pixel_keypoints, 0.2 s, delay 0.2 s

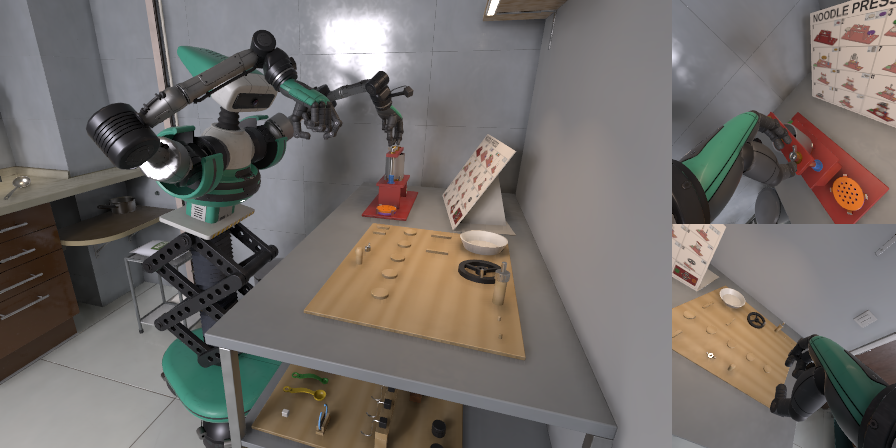R -43 -185 845, 5 94 33, 95 5 -30, 17, tips 17 24 106, 17 70 108, 6 43 74, -10 40 66, -21 39 59. L 205 -294 1346, 1 94 34, -56 29 -78, 28, tips 15 -26 125, 24 -68 126, 7 -68 125, -10 -41 65, -21 -40 59. Base. Camera 447, 0 -94 -35

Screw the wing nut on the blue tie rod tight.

R476291500471376501490375499t500500500i500499500m500500500l500500500 L557324499557377501555375499t500500500i500500500m500500500r500500501l500500499 B500500500
